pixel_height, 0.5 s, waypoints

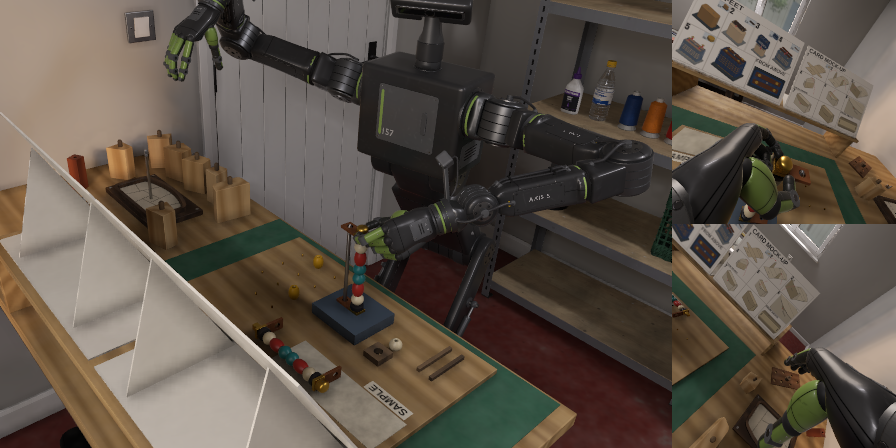R -289 415 1391, 0 100 0, -61 0 -79, 96, tips 15 -12 123, 21 106 124, 4 106 125, -13 107 122, -28 104 102. L 75 598 1008, -77 44 46, 52 2 85, 15, tips 19 -25 109, 17 -67 108, 6 -45 63, -10 -42 56, -22 -41 51. Base. Camera 817, 2 50 87, 100 -5 0

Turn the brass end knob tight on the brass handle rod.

R199069402500500500500 L359232218501496500504t499502499i499495500m500501510r500502509l500502507 B500500500
